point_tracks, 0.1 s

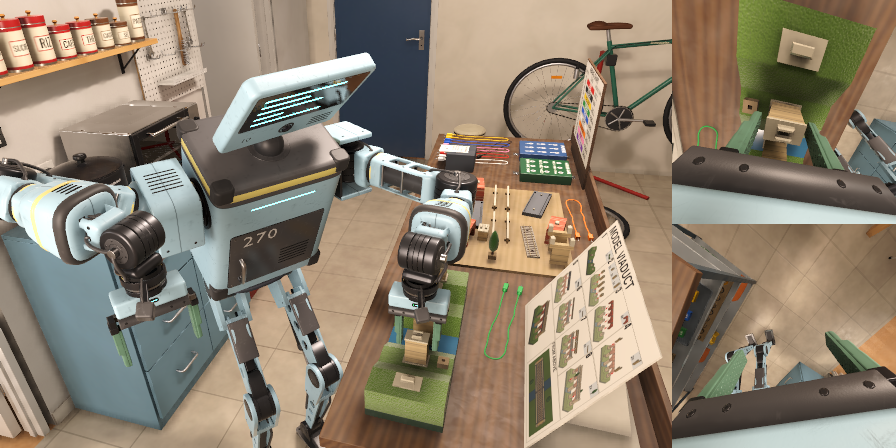R -298 205 846, 5 87 48, -84 29 -45, 110. L 165 235 994, 5 87 49, -94 -12 31, 61. Base. Camera 788, -5 -88 -48
0: (145.9, 285.7, 0.788)
1: (198.7, 327.6, 0.875)
2: (123.0, 358.1, 0.816)
10: (418.7, 291.2, 0.936)
11: (396.8, 335.0, 1.007)
12: (436.6, 342.8, 0.982)
base: (0.000, 0.000, 0.000)

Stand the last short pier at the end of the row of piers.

0: (145.8, 285.6, 0.788)
1: (198.5, 327.5, 0.875)
2: (122.9, 358.0, 0.817)
10: (419.0, 289.5, 0.934)
11: (396.8, 333.4, 1.005)
12: (436.8, 341.3, 0.980)
